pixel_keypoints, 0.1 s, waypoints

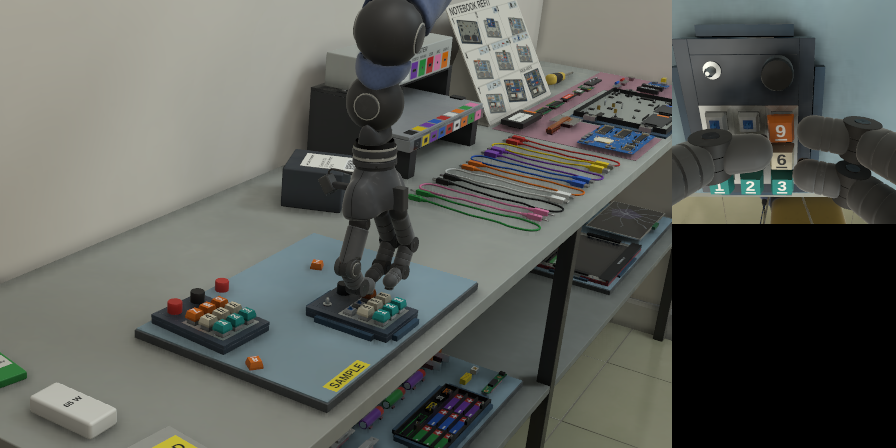R 53 89 1419, 1 95 31, 57 -26 78, 13, tips 0 -19 159, 15 17 160, -15 17 160. Base. Camera 654, 7 -93 -37

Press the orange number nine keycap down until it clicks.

R546466505534590510545581507t500500500i500500500m500500499 B500500500
